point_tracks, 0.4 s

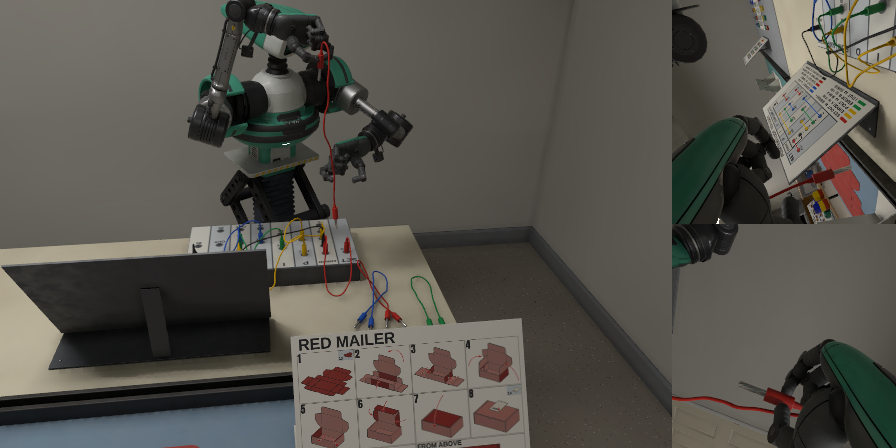R -27 -362 1291, 55 73 -41, 79 -30 53, 2, tips 18 34 106, 19 57 108, 7 45 62, -10 43 56, -22 42 51. L 17 -104 1481, -7 81 -58, 100 2 -8, 27, tips 16 -18 106, 16 -76 108, 6 -43 74, -10 -40 66, -22 -39 60. Base. Camera 924, 0 -88 -48
0: (294.8, 27.3, 1.340)
1: (318.9, 60.0, 1.285)
2: (327.0, 58.5, 1.297)
3: (0.018, 0.034, 0.106)
4: (0.019, 0.057, 0.108)
5: (0.007, 0.045, 0.062)
6: (-0.010, 0.043, 0.056)
7: (-0.022, 0.042, 0.051)
10: (344.6, 147.2, 1.551)
11: (351.0, 182.1, 1.479)
12: (332.6, 181.8, 1.483)
13: (0.016, -0.018, 0.106)
14: (0.016, -0.076, 0.108)
15: (0.006, -0.043, 0.074)
16: (-0.010, -0.040, 0.066)
17: (-0.022, -0.039, 0.060)
base: (0.000, 0.000, 0.000)

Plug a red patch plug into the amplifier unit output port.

0: (294.8, 27.2, 1.340)
1: (319.4, 59.9, 1.285)
2: (326.6, 58.6, 1.296)
3: (0.019, 0.041, 0.103)
4: (0.020, 0.050, 0.103)
6: (-0.010, 0.044, 0.056)
10: (328.9, 152.7, 1.525)
11: (346.9, 186.3, 1.459)
12: (328.3, 188.6, 1.452)
13: (0.016, -0.017, 0.106)
14: (0.016, -0.076, 0.107)
15: (0.006, -0.044, 0.075)
17: (-0.021, -0.039, 0.060)
